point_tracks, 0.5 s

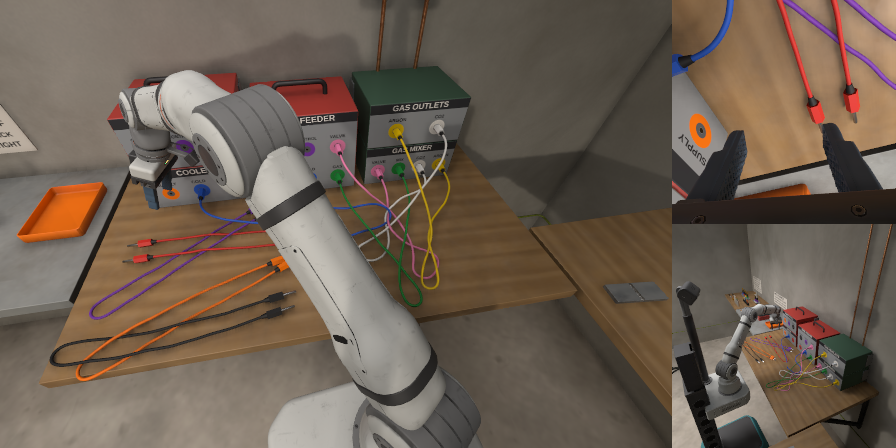R -415 -70 726, -29 64 71, -7 72 -69, 58. Base. Head -15 47. Camera 624, 0 -69 -73
0: (152.8, 152.6, 0.640)
1: (166.9, 183.1, 0.752)
2: (151.8, 204.7, 0.699)
base: (0.000, 0.000, 0.000)
head: (-0.256, 0.815)

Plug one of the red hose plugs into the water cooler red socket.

0: (140.3, 151.5, 0.622)
1: (153.8, 185.8, 0.729)
2: (146.7, 207.9, 0.677)
